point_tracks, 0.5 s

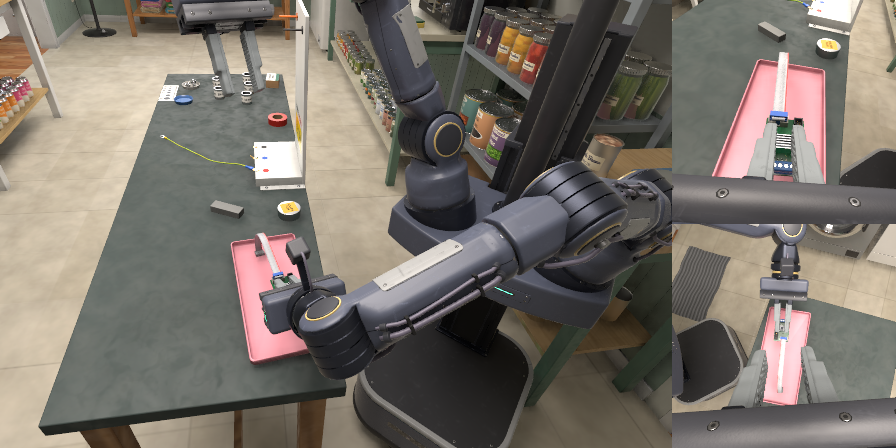R -123 -184 548, 22 96 18, -85 28 -45, 31. L -78 97 664, -36 -12 93, 92 -21 33, 13. Camera 584, 7 -77 -63
0: (216.4, -13.8, 0.526)
1: (259.4, 80.7, 0.560)
2: (222.8, 85.8, 0.537)
10: (308.3, 306.9, 0.552)
11: (295.8, 281.4, 0.669)
12: (275.9, 286.6, 0.658)

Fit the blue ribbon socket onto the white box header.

0: (216.7, -13.9, 0.527)
1: (259.7, 80.6, 0.560)
2: (223.2, 85.7, 0.537)
10: (315.9, 354.6, 0.564)
11: (298.6, 322.6, 0.679)
12: (286.7, 326.1, 0.672)
